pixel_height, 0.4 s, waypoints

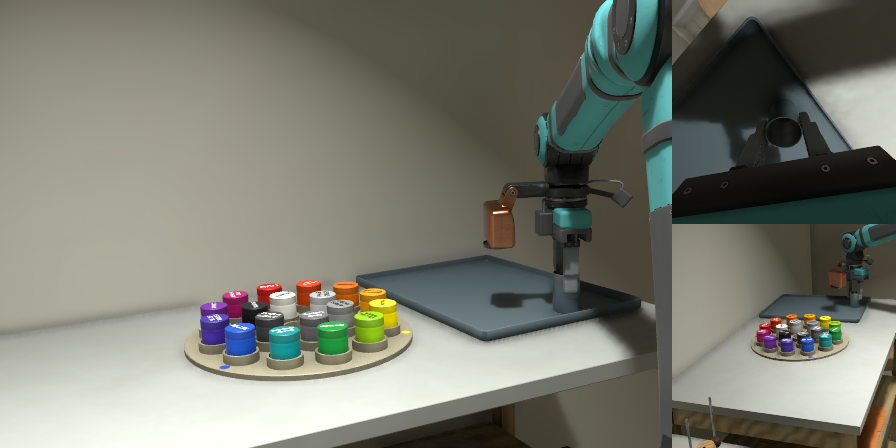R 349 309 1173, 0 100 0, -1 0 -100, 41. Camera 362, -1 17 99, 100 5 0

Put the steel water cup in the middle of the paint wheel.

R561255093500500500494
